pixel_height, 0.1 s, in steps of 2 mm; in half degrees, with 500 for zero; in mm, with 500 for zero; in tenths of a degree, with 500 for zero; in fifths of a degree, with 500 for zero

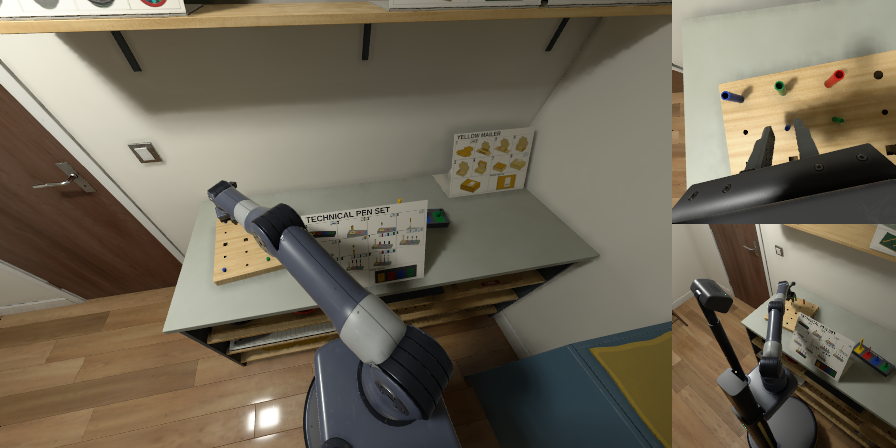R -390 687 610, -14 93 33, 91 0 40, 30. Base. Head -9 49. Camera 1598, 0 76 65, 100 0 0

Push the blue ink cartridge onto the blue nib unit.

R240219455
